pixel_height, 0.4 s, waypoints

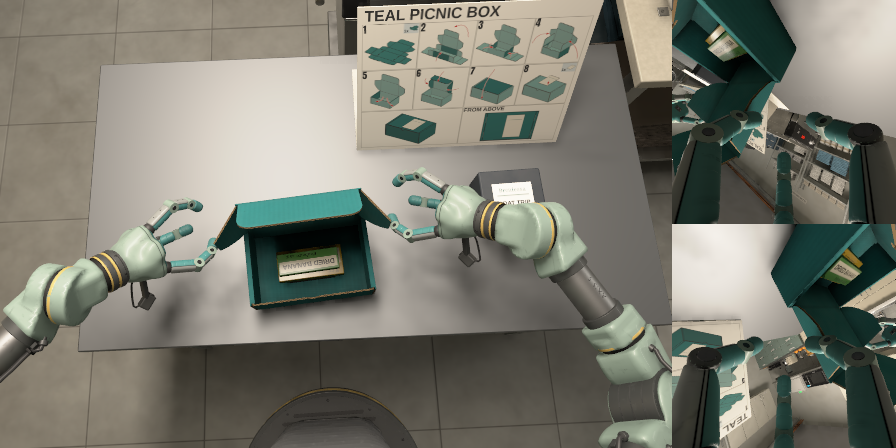R 114 854 266, -73 58 37, -67 -71 -22, 55, tips 0 -35 147, 31 18 147, -30 18 146. L -240 852 218, 61 57 55, -71 71 5, 58, tips 0 37 146, 32 -18 147, -32 -18 146. Base. Camera 1016, 0 97 25, 100 0 0

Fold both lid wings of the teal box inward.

R393206159483492505504t500501500i504504501m501499500 L209224170512529506513t500504500i509492500m497498500 B500500500
